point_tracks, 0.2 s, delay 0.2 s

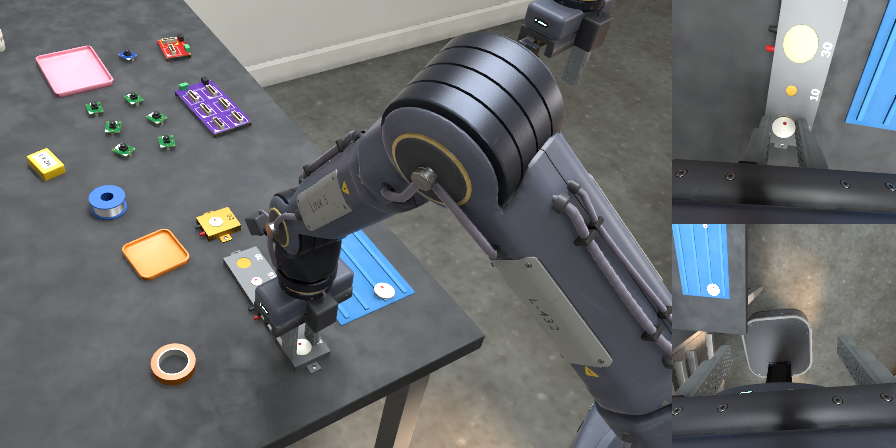R 254 -165 877, -8 72 69, 74 -42 52, 110. L -45 147 907, -8 70 71, 80 -38 47, 24. Camera 1544, 8 -71 -70
0: (573.5, -3.5, 0.794)
1: (510.5, 106.2, 0.843)
2: (573.1, 71.5, 0.911)
10: (304.6, 278.5, 0.822)
11: (313.9, 331.4, 0.918)
12: (285.4, 347.4, 0.897)

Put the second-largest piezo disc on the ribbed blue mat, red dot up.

0: (573.6, -3.5, 0.794)
1: (510.5, 106.2, 0.843)
2: (573.1, 71.5, 0.911)
10: (306.8, 276.9, 0.824)
11: (314.7, 331.0, 0.918)
12: (290.1, 344.9, 0.900)
